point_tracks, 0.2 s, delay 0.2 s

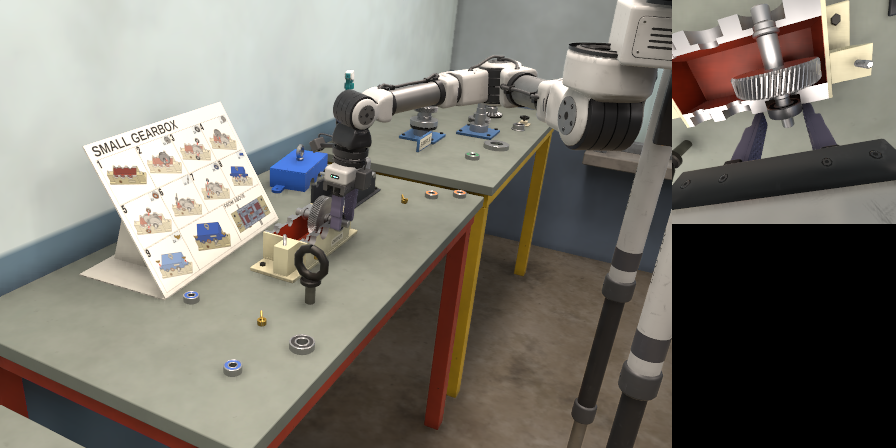R 13 -10 1280, -10 90 42, 46 -33 82, 46. Base. Camera 569, 5 -92 -40
0: (348.1, 161.4, 1.230)
1: (333.8, 223.1, 1.253)
2: (348.7, 212.7, 1.307)
base: (0.000, 0.000, 0.000)

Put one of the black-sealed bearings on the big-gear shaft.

0: (348.4, 161.2, 1.231)
1: (334.2, 222.7, 1.256)
2: (348.8, 212.1, 1.309)
